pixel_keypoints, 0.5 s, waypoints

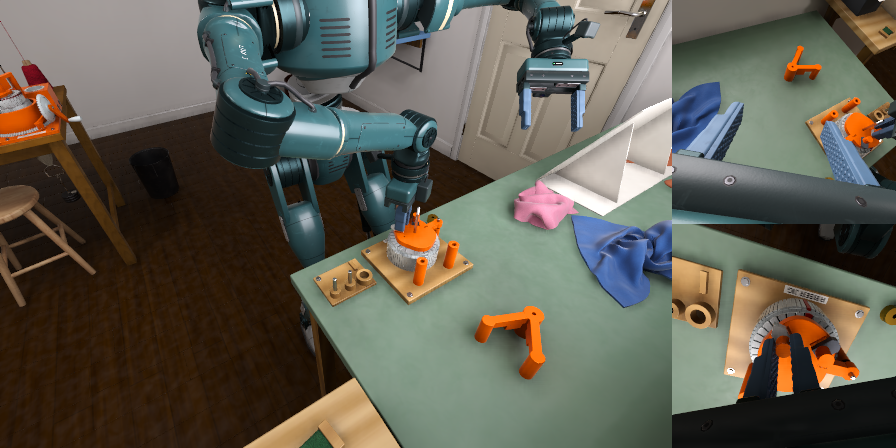R 141 -4 716, 3 75 66, 50 -58 64, 14. L 409 -193 636, -10 98 -15, -99 -8 13, 79. Base. Camera 570, -3 -76 -65

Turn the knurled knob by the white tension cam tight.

R571425500559496516571496483 B500500500
